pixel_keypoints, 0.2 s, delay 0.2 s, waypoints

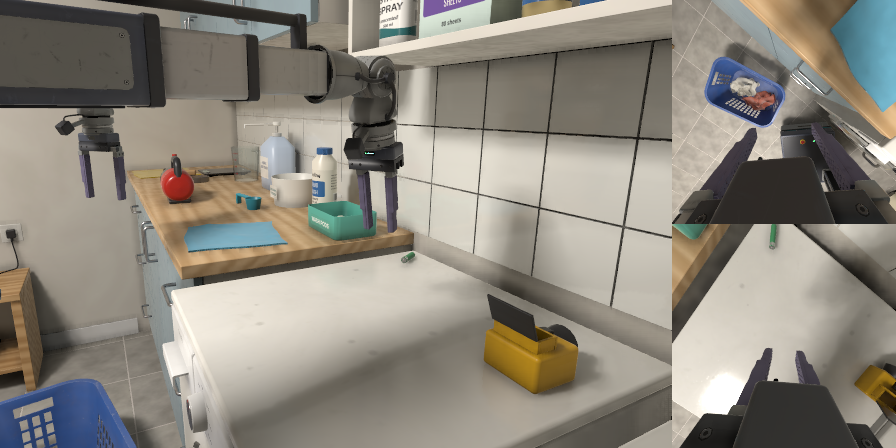R 75 -2 788, 10 91 40, 86 13 -50, 34. L -532 -70 1069, 0 97 24, 95 8 -30, 80. Camera 339, 0 -97 -24

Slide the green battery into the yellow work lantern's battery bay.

R537440515528534515556541516 L267407511
